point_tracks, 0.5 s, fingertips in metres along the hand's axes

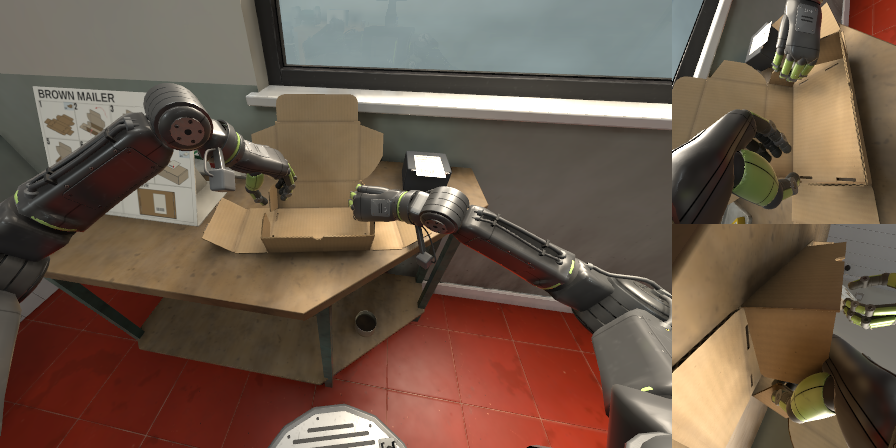R 69 -47 597, -6 -24 97, -100 7 -5, 0, tips 14 39 124, 21 51 124, 4 50 125, -12 50 121, -28 48 109. L -135 -56 505, -15 55 83, -86 35 -38, 27, tips 16 -29 123, 21 -70 125, 4 -73 125, -12 -72 122, -28 -74 109. Base. Head -5 44. Camera 424, 0 -72 -69
0: (373.1, 213.8, 0.481)
1: (366.7, 204.1, 0.598)
2: (358.7, 204.6, 0.597)
3 thumb: (0.014, 0.039, 0.124)
4 index: (0.021, 0.051, 0.124)
5 middle: (0.004, 0.050, 0.125)
6 ring: (-0.012, 0.050, 0.121)
7 little: (-0.028, 0.048, 0.109)
10: (266.0, 151.4, 0.406)
11: (260.4, 199.9, 0.496)
12: (281.8, 193.1, 0.514)
13 thumb: (0.016, -0.029, 0.123)
14 index: (0.021, -0.070, 0.125)
15 middle: (0.004, -0.073, 0.125)
16 ring: (-0.012, -0.072, 0.122)
17 little: (-0.028, -0.074, 0.109)
base: (0.000, 0.000, 0.000)
head: (-0.092, 0.764)

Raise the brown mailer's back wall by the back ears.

0: (372.8, 215.4, 0.487)
1: (366.7, 206.3, 0.604)
2: (358.9, 206.8, 0.603)
3 thumb: (0.029, 0.079, 0.100)
4 index: (0.020, 0.035, 0.116)
5 middle: (0.005, 0.039, 0.119)
6 ring: (-0.012, 0.046, 0.119)
7 little: (-0.026, 0.047, 0.108)
10: (250.2, 147.4, 0.409)
11: (249.6, 187.2, 0.513)
12: (275.3, 185.8, 0.521)
13 thumb: (0.015, -0.022, 0.125)
14 index: (0.021, -0.071, 0.126)
15 middle: (0.004, -0.072, 0.126)
16 ring: (-0.013, -0.072, 0.122)
